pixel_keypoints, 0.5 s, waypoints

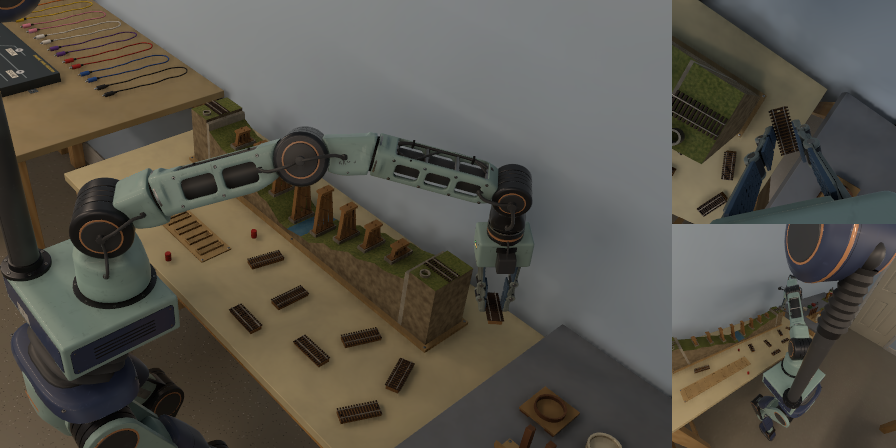R 303 145 1437, 4 72 69, 100 -1 -4, 31. Base. Camera 1112, 6 -79 -61

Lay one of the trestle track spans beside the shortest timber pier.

R635473473620544473631539479 B500500500
